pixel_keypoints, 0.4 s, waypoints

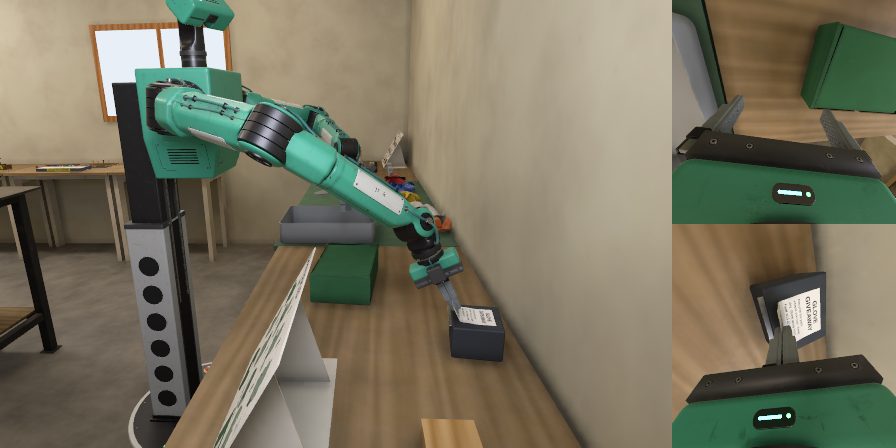R 270 182 1024, 47 87 15, 86 -42 -30, 0. L 34 -55 1574, -1 99 11, -18 11 -98, 110. Base. Camera 569, -2 -96 -28

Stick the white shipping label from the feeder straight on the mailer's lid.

R593535494611606495623599493 L509424500 B500500500
